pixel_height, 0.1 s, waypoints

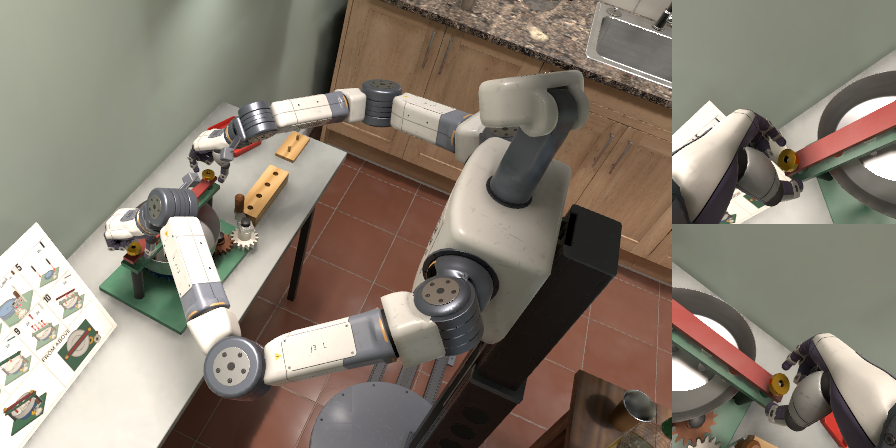R -125 1032 1044, 0 100 0, -93 0 36, 32, tips 14 15 124, 15 79 125, 6 44 74, -10 41 66, -21 39 59. L -244 1032 801, 0 100 0, 93 0 -36, 31, tips 15 -15 124, 15 -79 125, 7 -43 74, -10 -40 66, -21 -39 60. Base. Camera 1227, 13 74 66, 99 -17 0

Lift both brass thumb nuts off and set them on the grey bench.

R208172195500500500493t500505500i500495500m500500500r500500500l500500500 L133246195500500500493t500495500i500505500m500500500r500500500l500500500 B500500500
